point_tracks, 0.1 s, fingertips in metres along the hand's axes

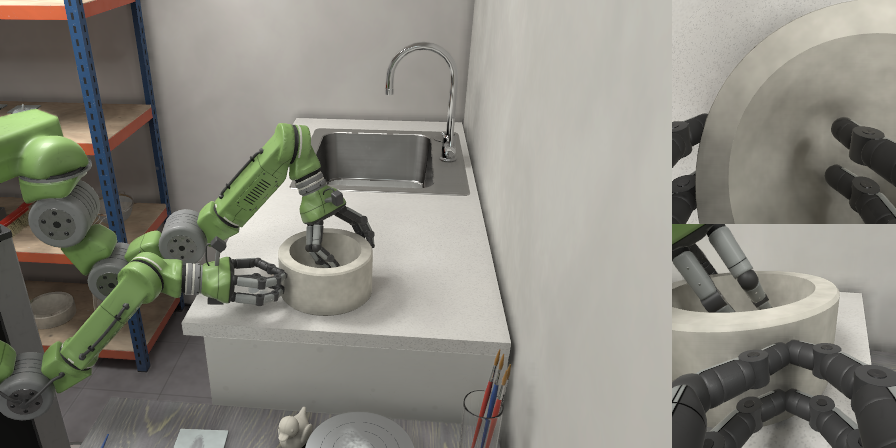R -111 112 1198, 97 5 24, 20 45 -87, 0, tips 18 -2 142, 18 7 145, -18 6 144, -18 -4 144. L 20 63 1265, 43 89 16, -79 46 -41, 74, tips 18 38 146, 18 -52 147, -18 -51 147, -18 38 146. Camera 705, -1 -89 -46
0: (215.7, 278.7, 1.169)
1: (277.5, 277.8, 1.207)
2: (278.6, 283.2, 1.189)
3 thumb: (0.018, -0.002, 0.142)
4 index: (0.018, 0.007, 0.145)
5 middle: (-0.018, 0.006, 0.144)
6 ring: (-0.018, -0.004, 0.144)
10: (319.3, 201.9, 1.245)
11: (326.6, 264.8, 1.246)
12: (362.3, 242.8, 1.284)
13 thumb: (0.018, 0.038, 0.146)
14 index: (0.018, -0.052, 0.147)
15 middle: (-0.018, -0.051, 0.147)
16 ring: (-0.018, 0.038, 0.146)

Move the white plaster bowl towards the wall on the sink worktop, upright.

0: (219.9, 277.0, 1.172)
1: (281.2, 276.5, 1.211)
2: (282.5, 281.8, 1.194)
3 thumb: (0.018, 0.003, 0.140)
4 index: (0.018, -0.010, 0.136)
5 middle: (-0.018, -0.009, 0.136)
6 ring: (-0.018, 0.010, 0.136)
10: (317.1, 202.7, 1.241)
11: (327.1, 264.3, 1.244)
12: (357.8, 245.6, 1.277)
14 index: (0.018, -0.029, 0.146)
15 middle: (-0.018, -0.029, 0.146)
